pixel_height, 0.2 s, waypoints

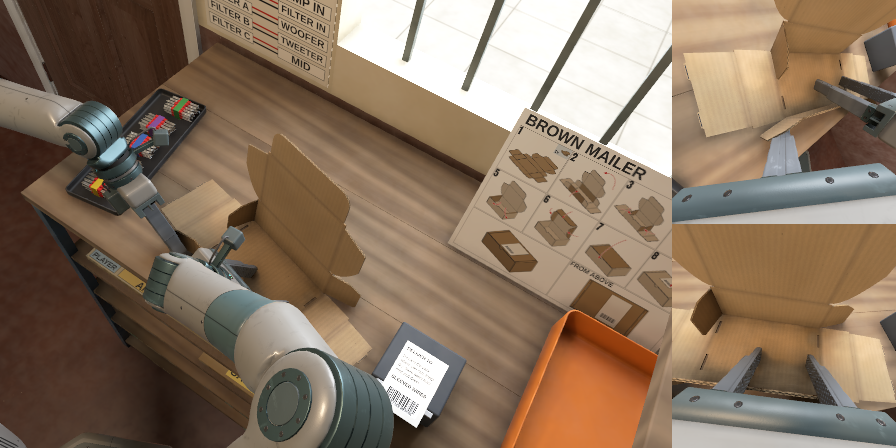R -42 869 427, 43 81 39, 67 0 -74, 81. L -209 859 498, 42 86 -29, 53 -49 -69, 0. Base. Camera 888, 8 83 55, 100 -10 0

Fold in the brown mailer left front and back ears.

R264292005498500502500 L185226028500500500501 B500500500
